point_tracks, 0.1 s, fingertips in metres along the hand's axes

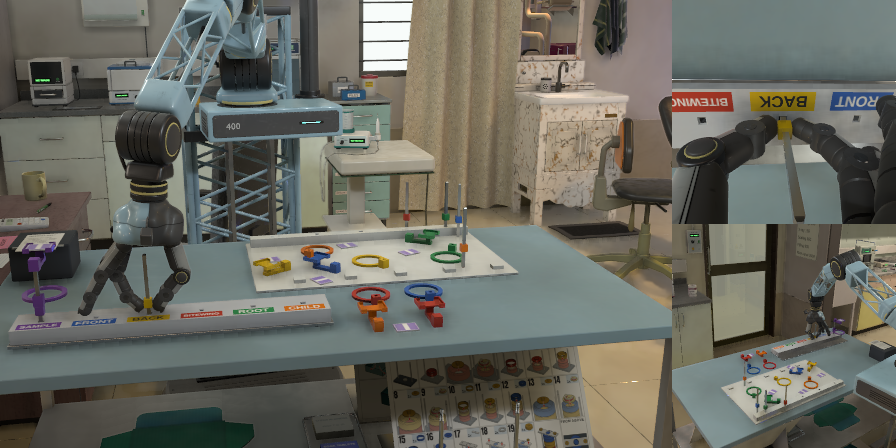R -318 127 1289, -7 96 26, -99 -3 -15, 11, tips 0 -18 175, 30 99 175, 0 16 178, -30 99 175. Base. Camera 524, -1 -96 -27
0: (147.9, 230.1, 1.258)
1: (157.0, 298.2, 1.291)
2: (138.2, 298.0, 1.286)
3 thumb: (0.000, -0.018, 0.175)
4 index: (0.030, 0.099, 0.175)
5 middle: (0.000, 0.016, 0.178)
6 ring: (-0.030, 0.099, 0.175)
base: (0.000, 0.000, 0.000)

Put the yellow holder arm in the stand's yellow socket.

0: (147.5, 225.9, 1.256)
1: (156.5, 294.2, 1.289)
2: (138.0, 293.9, 1.284)
3 thumb: (0.000, -0.019, 0.175)
5 middle: (0.000, 0.015, 0.177)
